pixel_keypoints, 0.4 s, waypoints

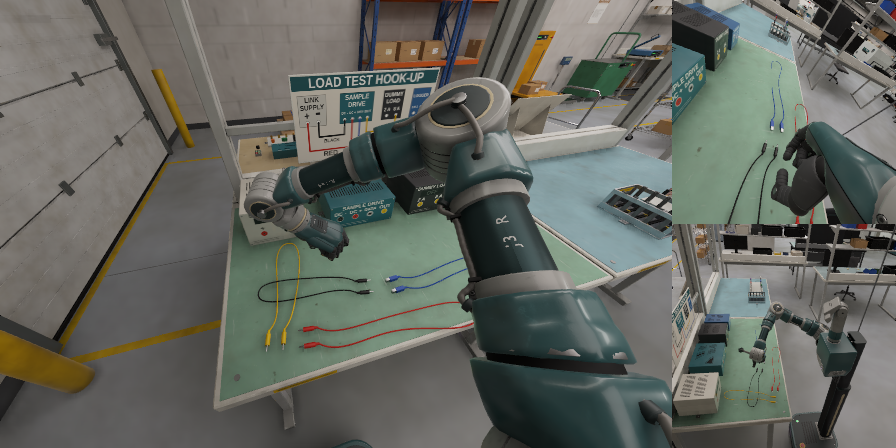R -21 65 574, 1 62 79, 100 6 -6, 5, tips 17 31 105, 18 60 106, 7 43 73, -10 40 65, -21 39 59. Base. Head -16 42. Camera 606, 0 -74 -67

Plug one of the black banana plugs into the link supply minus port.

R500510590501541591511548571t500500501i499503501m500500501r500500501l500500501 B500500500
